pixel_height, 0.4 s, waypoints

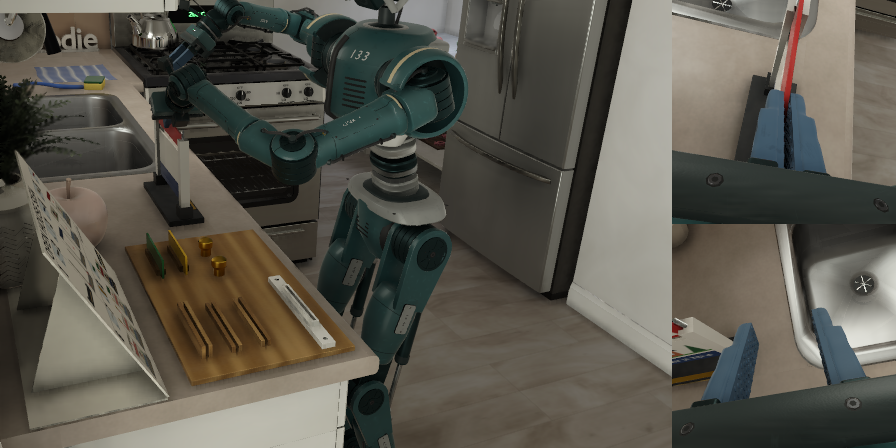R -395 420 1899, -67 66 -32, -43 0 90, 43. L -350 494 1656, -34 62 71, 90 0 43, 3. Base. Camera 696, 2 40 92, 100 -6 0

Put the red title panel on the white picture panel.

R169065276 L169127188498500500497
